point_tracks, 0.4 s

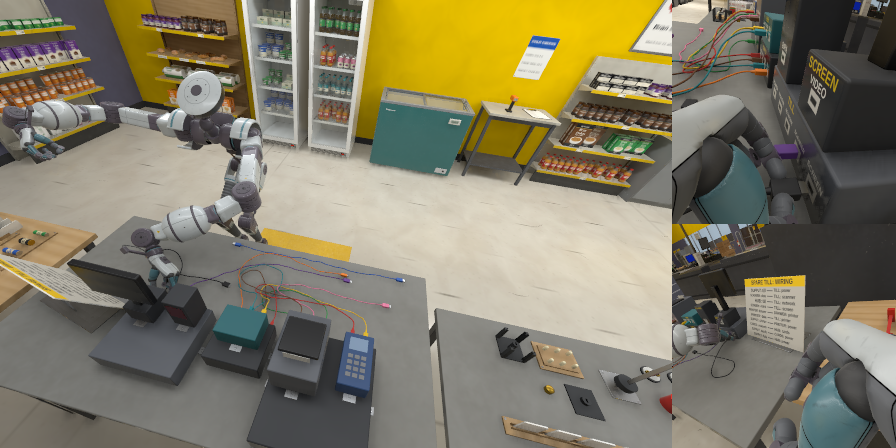R -1342 -330 1249, 70 48 53, 8 68 -73, 10, tips 24 36 133, 26 80 135, 9 54 92. L -711 295 1059, -12 99 2, -99 -12 9, 7, tips 24 -38 133, 27 -73 136, 9 -56 78. Base. Camera 1013, 9 -74 -67
0: (25.0, 138.8, 1.186)
1: (60.2, 153.5, 1.260)
2: (55.8, 156.5, 1.238)
3: (0.024, 0.036, 0.133)
4: (0.026, 0.080, 0.135)
5: (0.009, 0.054, 0.092)
10: (164.8, 266.0, 1.056)
11: (158.8, 294.4, 1.060)
12: (164.8, 295.3, 1.057)
13: (0.024, -0.038, 0.133)
14: (0.027, -0.073, 0.136)
15: (0.009, -0.056, 0.078)
base: (0.000, 0.000, 0.000)

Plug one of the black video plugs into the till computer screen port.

4: (0.026, 0.081, 0.135)
10: (163.3, 267.6, 1.050)
11: (157.9, 296.3, 1.053)
12: (162.5, 297.0, 1.051)
13: (0.025, -0.050, 0.128)
14: (0.029, -0.061, 0.129)
